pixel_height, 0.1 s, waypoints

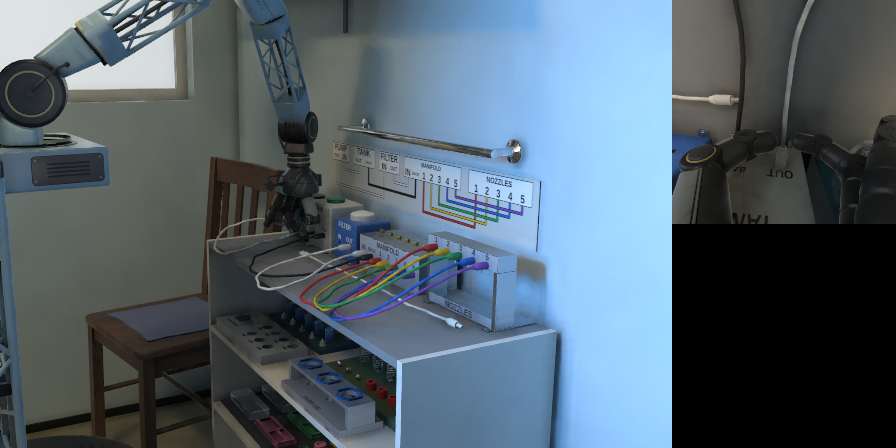R -92 452 1993, 1 100 0, -55 0 84, 16, tips 0 -20 157, 30 122 159, 0 19 160, -30 124 158. Camera 491, 0 21 98, 100 0 0

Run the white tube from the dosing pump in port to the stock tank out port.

R299232040500501500499t500499500i500510490m500500500r500501499
